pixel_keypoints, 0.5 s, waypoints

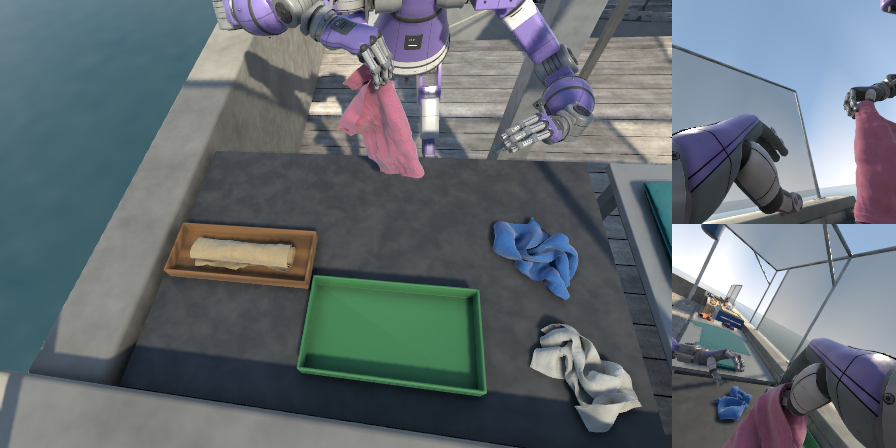R 96 -299 715, 55 63 54, 56 20 -80, 0, tips 15 47 122, 21 56 126, 4 52 124, -13 50 122. L 370 -178 785, -87 46 14, 22 11 97, 53, tips 15 -13 124, 21 -81 125, 4 -81 125, -13 -81 122. Base. Camera 1647, -11 -52 -85

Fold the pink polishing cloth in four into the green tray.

R512189485543272489550269490t503520489i499483493m500495498r500500500 L718336515664384491673348491t500503500i500498500m500497500r500498500 B500500500
